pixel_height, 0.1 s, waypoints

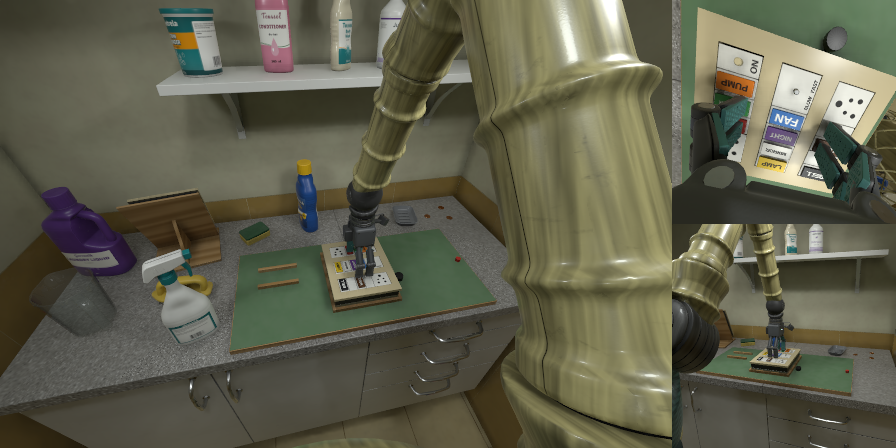R 68 575 565, -1 100 -1, 20 -1 -98, 95. Base. Head -15 38. Camera 659, 0 61 79, 100 0 0

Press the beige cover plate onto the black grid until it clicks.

R358257094500499501497 B500500500 E501500
